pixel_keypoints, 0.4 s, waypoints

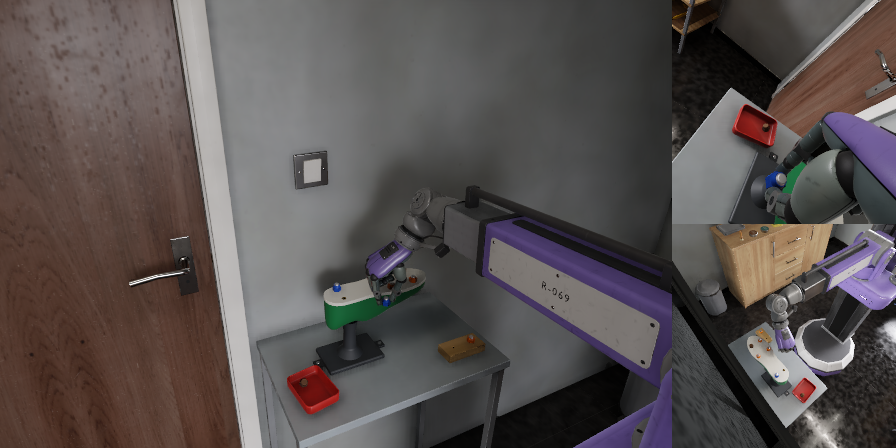R 112 166 962, 9 87 49, -96 20 -18, 0, tips 16 35 121, 16 63 122, 7 32 70, -8 29 64, -17 31 57. Base. Camera 755, -2 -91 -41

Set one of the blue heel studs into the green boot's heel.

R526530515532594517523601507t501512496i502489497m500500500r500500498l501500501 B500500500
